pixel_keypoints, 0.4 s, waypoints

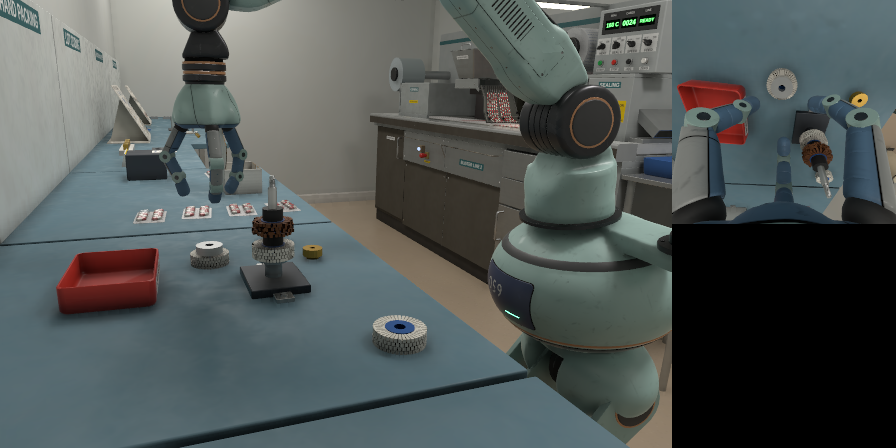R -187 -53 758, -2 97 26, 99 5 -11, 62, tips 0 -39 147, 34 19 146, -34 19 146. Base. Camera 264, 2 -97 -26

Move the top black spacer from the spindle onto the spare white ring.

R400251423371386422435389432t500499500i500500500m500500500
